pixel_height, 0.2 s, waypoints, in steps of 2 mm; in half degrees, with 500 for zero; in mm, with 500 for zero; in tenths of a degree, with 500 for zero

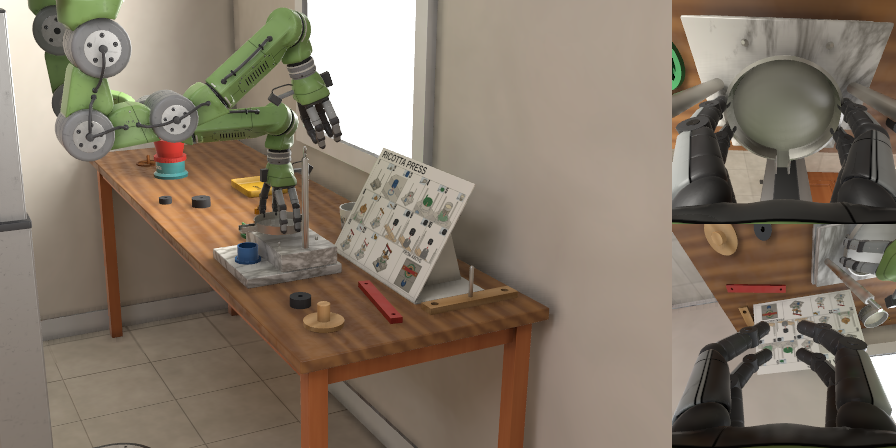R -23 407 1946, 31 94 15, -33 -4 94, 29, tips 18 -23 146, 18 22 147, -18 22 146, -18 -23 147. L -140 662 2155, -1 100 0, 45 0 -89, 120, tips 19 68 148, 18 -68 147, -18 -68 147, -18 67 147. Base. Camera 1540, 0 30 95, 100 0 0

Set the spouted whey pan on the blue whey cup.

R324136567500500500501t500500499i500500500m500500500r500500500 L287219437500500499485t499474504i501537504m501541503r501460503 B500500500
